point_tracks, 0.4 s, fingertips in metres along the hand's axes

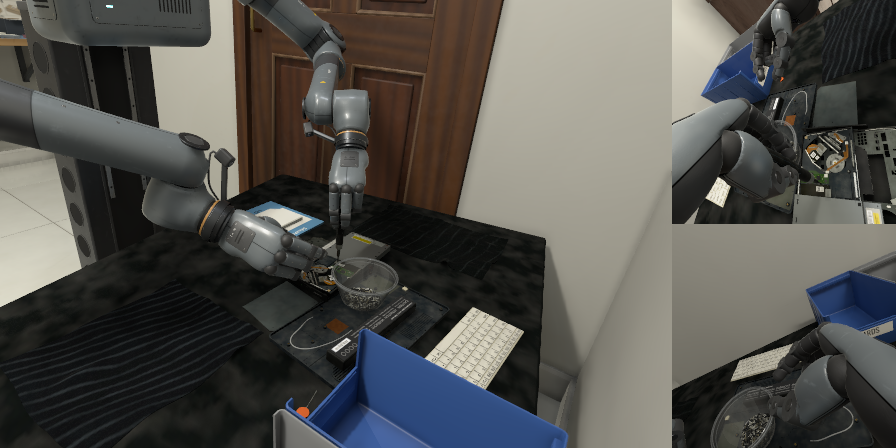R -40 44 640, 69 28 67, 55 39 -73, 8, tips 16 29 123, 25 64 125, 6 44 75, -13 40 67. L 8 -9 791, -2 90 44, 4 -44 90, 8, tips 17 -35 123, 25 -58 124, 6 -59 124, -14 -43 56. Base. Camera 960, 7 -90 -44
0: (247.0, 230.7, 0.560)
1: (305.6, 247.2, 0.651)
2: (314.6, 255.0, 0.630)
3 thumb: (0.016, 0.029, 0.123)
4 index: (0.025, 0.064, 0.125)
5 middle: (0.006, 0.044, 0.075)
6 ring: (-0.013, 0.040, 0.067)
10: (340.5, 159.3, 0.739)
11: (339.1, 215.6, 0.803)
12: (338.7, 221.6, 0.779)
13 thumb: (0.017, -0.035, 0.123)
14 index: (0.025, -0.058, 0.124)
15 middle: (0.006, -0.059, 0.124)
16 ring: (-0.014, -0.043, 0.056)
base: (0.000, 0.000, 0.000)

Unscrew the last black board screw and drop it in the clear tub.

0: (247.0, 230.8, 0.560)
1: (305.5, 247.2, 0.650)
2: (314.5, 255.1, 0.630)
3 thumb: (0.017, 0.029, 0.124)
4 index: (0.025, 0.063, 0.125)
10: (340.2, 157.9, 0.739)
11: (339.4, 217.1, 0.793)
12: (332.7, 219.7, 0.779)
13 thumb: (0.022, -0.070, 0.105)
14 index: (0.023, -0.040, 0.116)
15 middle: (0.006, -0.039, 0.113)
16 ring: (-0.013, -0.042, 0.057)
